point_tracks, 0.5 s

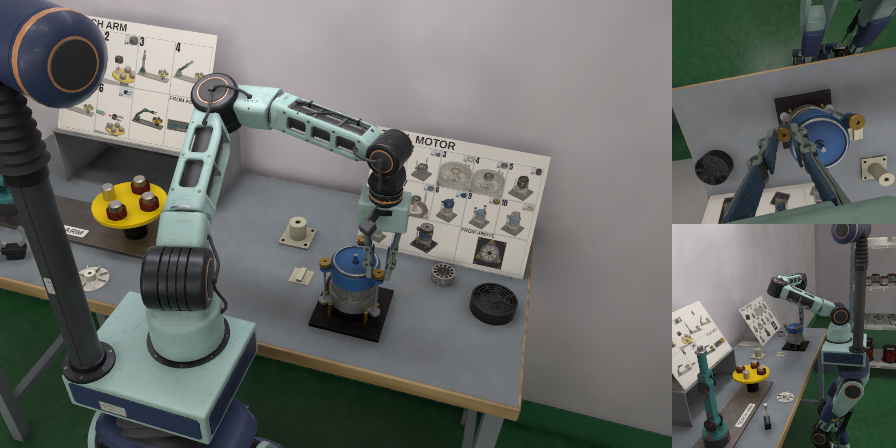R 89 91 1299, -2 78 63, -98 -14 14, 23. Base. Camera 1057, 3 -78 -63
0: (382.3, 221.7, 1.224)
1: (388.6, 268.7, 1.296)
2: (367.8, 265.6, 1.302)
base: (0.000, 0.000, 0.000)

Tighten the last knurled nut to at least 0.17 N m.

0: (382.2, 221.0, 1.224)
1: (380.8, 271.9, 1.287)
2: (375.8, 261.1, 1.312)
